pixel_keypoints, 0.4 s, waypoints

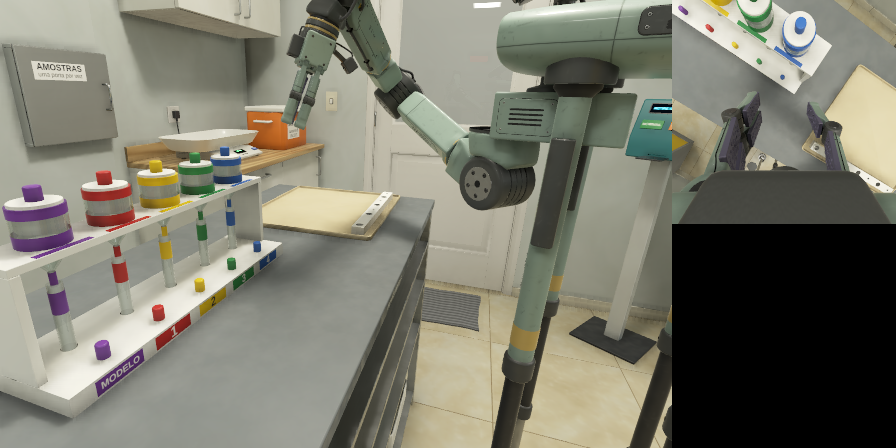R -83 -208 752, -35 91 22, -23 -31 92, 60. Base. Camera 343, 2 -95 -32

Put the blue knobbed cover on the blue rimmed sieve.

done
